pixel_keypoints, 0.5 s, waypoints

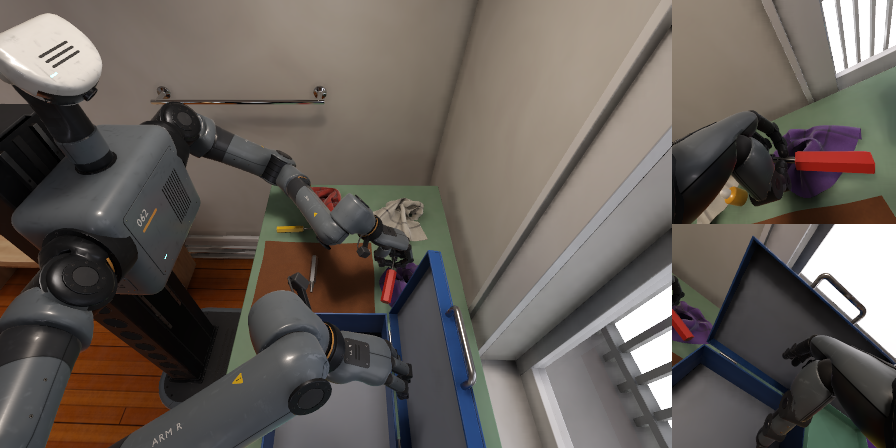R 46 239 540, 2 65 76, 100 2 -4, 96, tips 17 -13 122, 29 106 123, 6 107 125, -18 107 121. L 152 110 869, 6 74 67, -98 17 -11, 0, tips 15 -37 106, 24 -53 108, 6 -45 63, -14 -42 56. Base. Camera 825, -2 -65 -76

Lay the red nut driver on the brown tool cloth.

R530674500 L536491532530536539538534538t503492496i499509495m500500500r500500500 B500500500
